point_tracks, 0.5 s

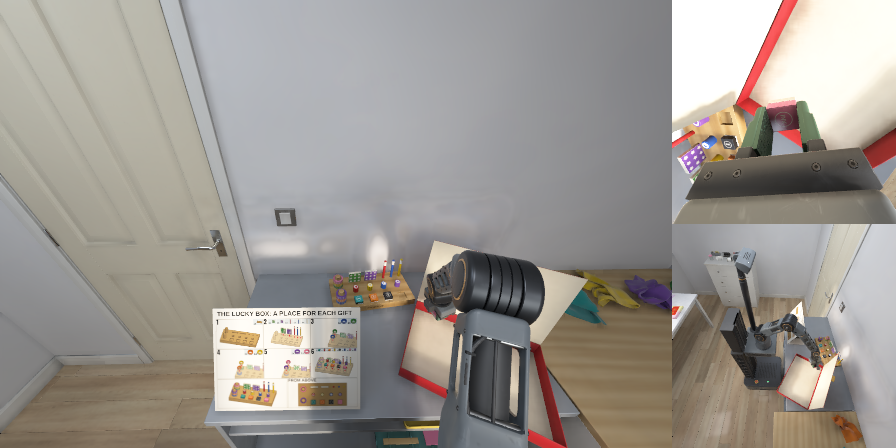R 360 306 791, 24 69 68, 28 62 -73, 32. Base. Camera 808, 0 -85 -53
0: (439.4, 293.6, 0.709)
1: (432.5, 303.3, 0.810)
2: (441.5, 316.7, 0.772)
base: (0.000, 0.000, 0.000)

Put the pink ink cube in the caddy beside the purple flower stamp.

0: (408.0, 269.0, 0.815)
1: (405.5, 282.8, 0.909)
2: (411.5, 292.4, 0.873)
